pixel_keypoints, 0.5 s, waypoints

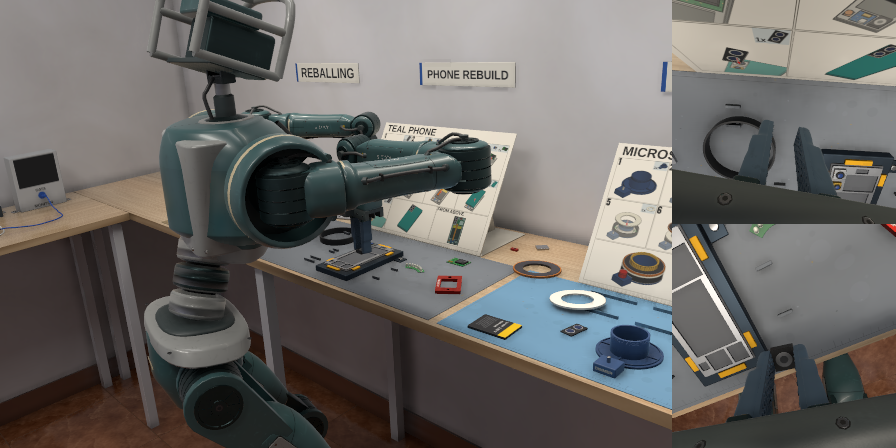R 57 47 1386, 9 95 30, 52 21 -82, 20. L 91 -49 1666, 8 95 30, 55 21 -81, 22. Base. Camera 1380, -8 -95 -31

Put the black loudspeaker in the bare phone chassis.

R504468540505543533511545546 L531403500 B500500500
